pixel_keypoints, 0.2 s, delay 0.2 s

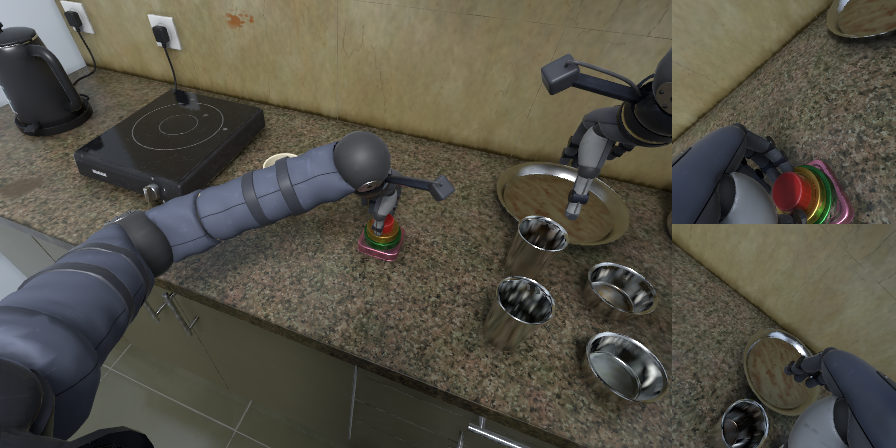R 319 -57 494, 0 69 72, 38 -67 64, 96, tips 15 -12 123, 21 106 124, 4 106 125, -13 107 122, -28 104 102. L 85 -8 656, 0 69 72, -38 67 -64, 35, tips 15 -21 124, 21 -71 126, 4 -70 125, -12 -64 122, -28 -66 109. Camera 532, 0 -69 -72

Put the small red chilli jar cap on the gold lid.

R783313499 L554396475540502468553461489t500512500i500487500m500486500r500484500l499481500
